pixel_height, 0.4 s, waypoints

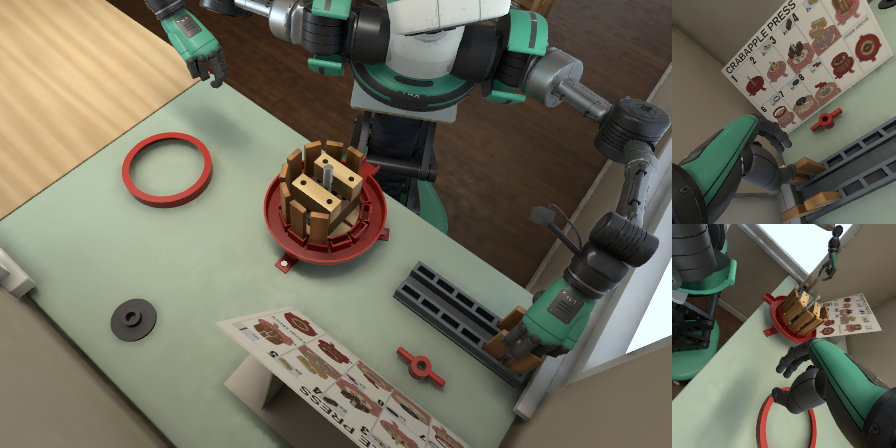R -222 703 750, 0 100 0, 77 0 -64, 21, tips 15 28 124, 23 64 125, 6 65 126, -10 40 66, -22 39 60. L 341 723 218, 0 100 -1, 64 1 77, 25, tips 15 -27 124, 24 -67 125, 6 -67 126, -10 -40 66, -21 -39 59. Base. Camera 895, 5 87 49, 100 -6 0

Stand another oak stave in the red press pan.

R210074192500500500501t500500500i500500500r500500500l500500500 L510336134499501500494t500497500i500504500m500505500r500500500l500500499 B500500500
